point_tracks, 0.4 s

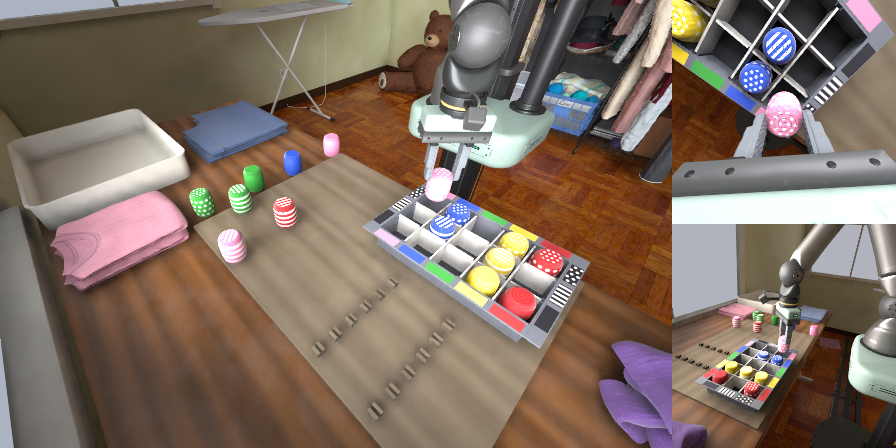R 201 -97 571, 1 73 69, -100 -2 3, 41. Camera 450, -1 -73 -69
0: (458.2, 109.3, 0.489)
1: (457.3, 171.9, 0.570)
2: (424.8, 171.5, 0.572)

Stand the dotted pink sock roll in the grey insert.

0: (454.1, 122.2, 0.504)
1: (451.3, 181.3, 0.585)
2: (424.8, 181.0, 0.587)
